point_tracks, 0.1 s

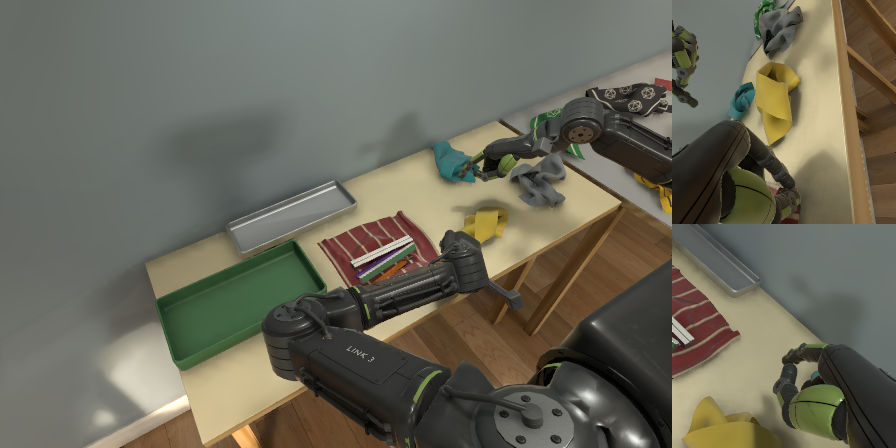R 343 -86 891, -8 75 66, -71 -51 49, 0, tips 33 78 95, 29 110 121, 5 40 64, -10 38 59, -22 37 55. L 251 93 874, -15 43 89, -54 72 -44, 0, tips 16 -39 124, 17 -53 124, 7 -45 64, -10 -43 57, -22 -41 51. Base. Camera 1515, -2 -68 -74
0: (508.2, 136.5, 0.812)
1: (492.8, 186.5, 0.886)
2: (484.8, 182.4, 0.896)
3: (0.033, 0.078, 0.095)
4: (0.029, 0.110, 0.121)
5: (0.005, 0.040, 0.064)
6: (-0.010, 0.038, 0.059)
7: (-0.022, 0.037, 0.055)
10: (475.4, 244.6, 0.768)
11: (448.0, 269.0, 0.870)
12: (451.8, 262.0, 0.879)
13: (0.016, -0.039, 0.124)
14: (0.017, -0.053, 0.124)
15: (0.007, -0.045, 0.064)
16: (-0.010, -0.043, 0.057)
17: (-0.022, -0.041, 0.051)
base: (0.000, 0.000, 0.000)

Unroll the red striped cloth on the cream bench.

6: (-0.010, 0.037, 0.059)
10: (475.4, 244.4, 0.768)
11: (446.5, 271.7, 0.866)
12: (453.3, 259.1, 0.882)
13: (0.015, -0.024, 0.124)
14: (0.015, -0.070, 0.125)
15: (0.006, -0.044, 0.071)
16: (-0.010, -0.041, 0.062)
17: (-0.022, -0.040, 0.056)
